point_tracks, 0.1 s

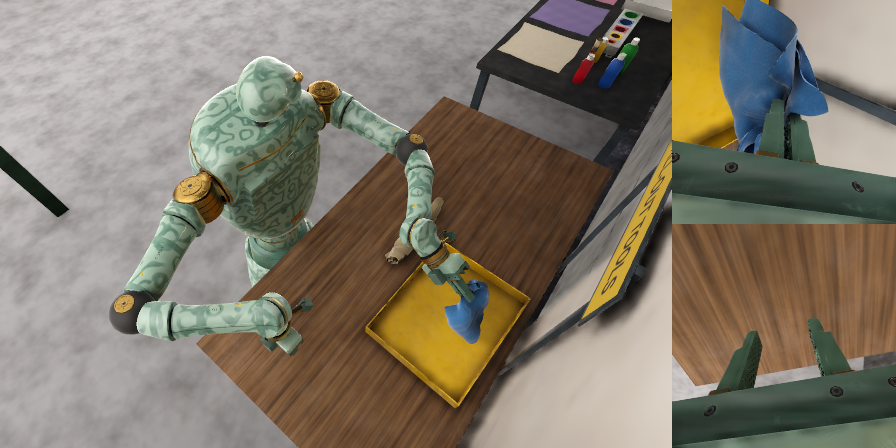R -130 306 975, 5 55 83, 77 51 -38, 48. L 332 182 957, 63 77 13, 38 -16 -91, 3. Base. Camera 1106, -5 -55 -83
0: (276.2, 327.1, 0.875)
1: (275.2, 333.7, 0.988)
2: (294.2, 350.5, 0.962)
10: (438.3, 259.2, 0.942)
11: (469.6, 295.2, 0.946)
12: (463.1, 295.1, 0.968)
base: (0.000, 0.000, 0.000)

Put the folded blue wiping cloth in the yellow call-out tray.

10: (445.7, 274.2, 0.959)
11: (479.1, 309.2, 0.954)
12: (474.0, 309.4, 0.972)
